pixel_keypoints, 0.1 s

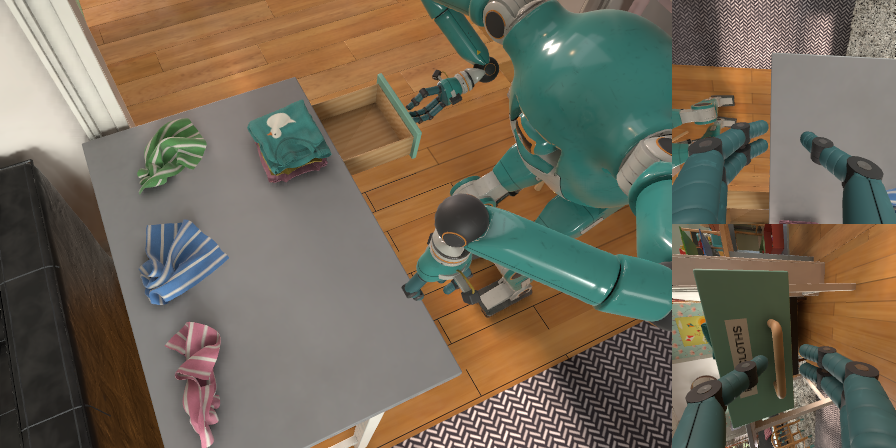R 220 -322 1506, -87 49 6, 27 37 89, 34, tips 0 -26 146, 12 25 146, -12 25 147. L 168 112 918, -1 50 87, -91 35 -21, 35, tips 0 27 145, 12 -25 146, -12 -25 147. Base. Camera 1740, 2 -50 -87

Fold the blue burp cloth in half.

R606281504567304504571322509t500500500i500500500m500500500 L608549500582602501607586499t500500500i500500500m500500500 B500500500
